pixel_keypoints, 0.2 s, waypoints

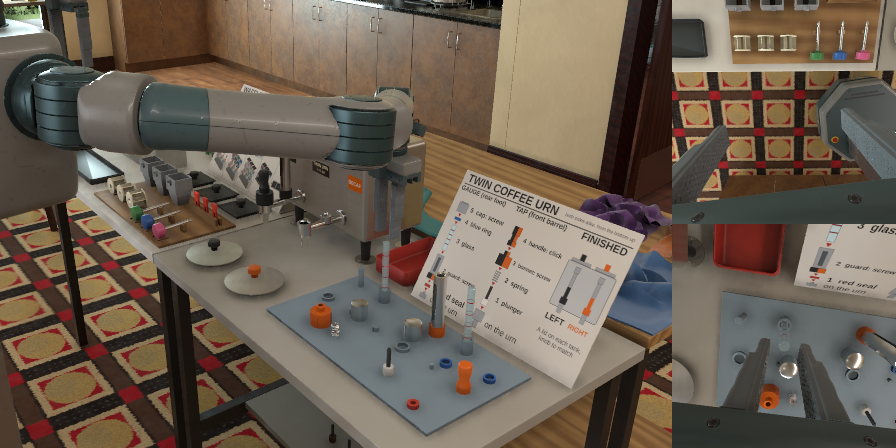R 106 10 1485, -1 91 41, 61 34 -72, 32. L -652 -412 1798, -1 91 41, 71 29 -64, 128. Base. Camera 790, 1 -91 -41

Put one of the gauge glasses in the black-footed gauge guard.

R552436505541510504558523504 L232177500 B500500500
